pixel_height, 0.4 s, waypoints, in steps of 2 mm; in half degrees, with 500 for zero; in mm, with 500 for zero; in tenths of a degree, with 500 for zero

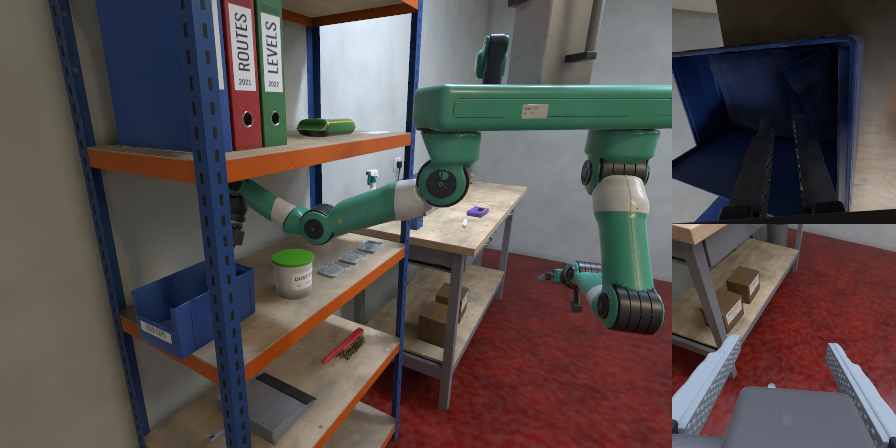R 686 516 1063, 25 48 84, 96 0 -29, 80. L -302 412 856, -23 90 -37, 47 43 77, 17. Base. Camera 1457, 0 30 96, 100 0 0

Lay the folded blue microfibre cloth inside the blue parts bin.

R556280470500499500500 L204276533482500511500 B500500500
